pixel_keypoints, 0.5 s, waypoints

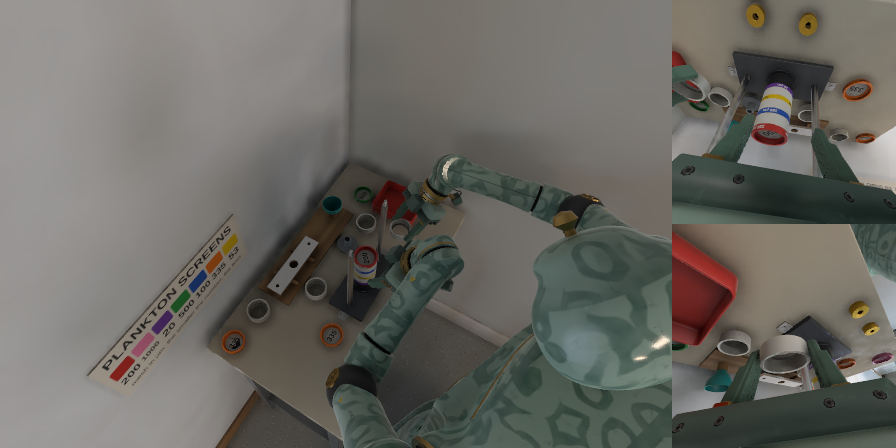R 178 10 1140, -47 65 60, 43 76 -50, 56. L 110 107 987, -41 20 89, -61 67 -43, 72. Base. Camera 1051, -1 -55 -83

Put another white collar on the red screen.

R605493370570506397570542395 L536646515501654526535620515 B500500500
